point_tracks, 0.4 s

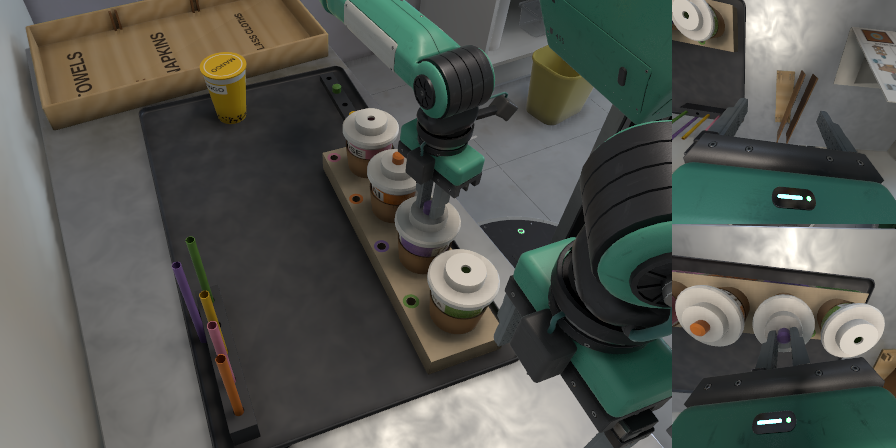R 135 -28 810, 0 65 76, 59 61 -52, 18. L 163 129 440, 1 64 77, 35 72 -61, 99. Camera 1516, -1 -65 -76
0: (441.3, 139.6, 0.719)
1: (420.5, 195.6, 0.820)
2: (438.5, 211.3, 0.800)
10: (599.4, 307.8, 0.348)
11: (592.9, 463.9, 0.404)
12: (504.9, 326.1, 0.476)

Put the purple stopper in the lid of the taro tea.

0: (441.3, 140.1, 0.720)
1: (416.4, 192.3, 0.826)
2: (442.9, 215.5, 0.797)
10: (598.8, 308.1, 0.348)
11: (592.5, 464.2, 0.404)
12: (504.5, 326.4, 0.476)
